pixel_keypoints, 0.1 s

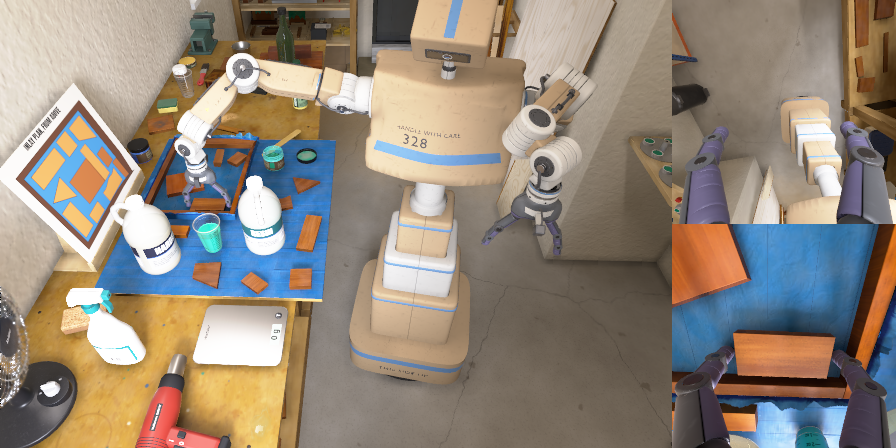R -410 -67 1500, 3 69 72, 100 2 -5, 115, tips 0 -67 146, 0 65 147. L 403 45 1012, 3 69 72, -98 -14 17, 126, tips 0 75 146, 0 -74 147. Base. Camera 1056, -3 -69 -72

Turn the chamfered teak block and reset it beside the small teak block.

R363425500350467500394467499i500501500 L699470500649522500718537500 B500500500
